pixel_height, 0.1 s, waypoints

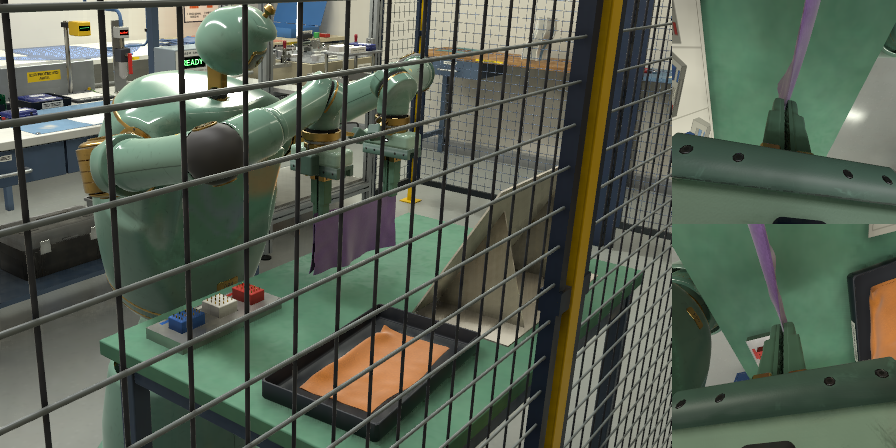R -14 442 1375, 2 100 -1, 77 -2 -64, 3. L 123 444 1539, 2 100 -2, -76 2 64, 2. Base. Camera 615, 1 32 95, 100 -3 0

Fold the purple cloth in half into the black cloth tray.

R308228179495498494503 L379198187495498493502 B500500500
